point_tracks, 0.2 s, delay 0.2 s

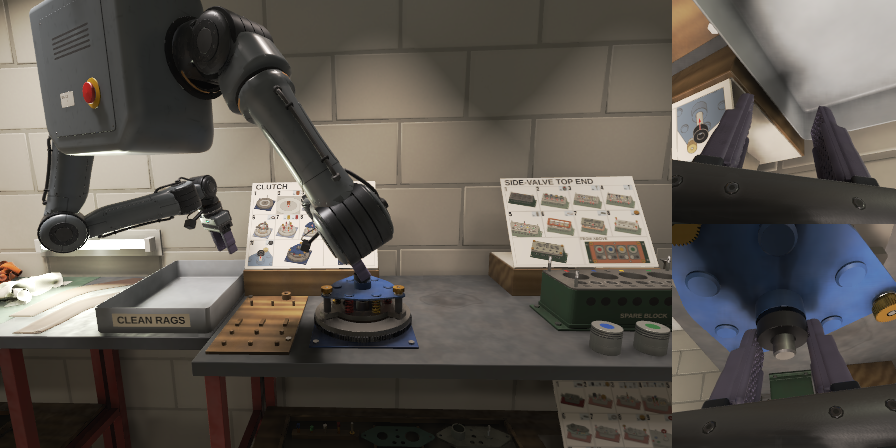R 66 121 929, 52 83 21, -11 -18 98, 40. L -350 76 1173, 24 88 40, -75 -10 65, 52. Base. Camera 419, -2 -98 -18
0: (336.5, 231.7, 0.904)
1: (363.3, 274.2, 0.900)
2: (359.0, 267.0, 0.958)
10: (212.0, 213.2, 1.124)
11: (219.7, 245.1, 1.197)
12: (232.3, 248.2, 1.149)
base: (0.000, 0.000, 0.000)

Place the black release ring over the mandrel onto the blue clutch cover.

0: (336.7, 233.2, 0.904)
1: (364.0, 276.7, 0.893)
2: (358.5, 267.6, 0.966)
10: (211.9, 213.1, 1.125)
11: (219.7, 245.1, 1.197)
12: (232.3, 248.2, 1.149)
